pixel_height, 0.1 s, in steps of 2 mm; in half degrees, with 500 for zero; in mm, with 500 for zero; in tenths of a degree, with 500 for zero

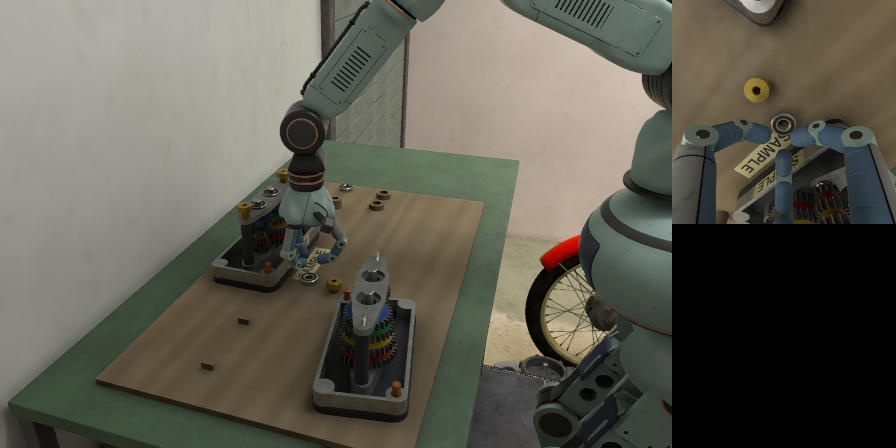R -54 540 913, -1 100 -1, -100 -1 10, 21, tips 0 -23 133, 14 8 133, -15 8 133. Base. Camera 1353, 0 45 89, 100 1 0

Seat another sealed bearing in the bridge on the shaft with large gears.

R307261406500500500490t500505500i495497500m505497500 B500500500
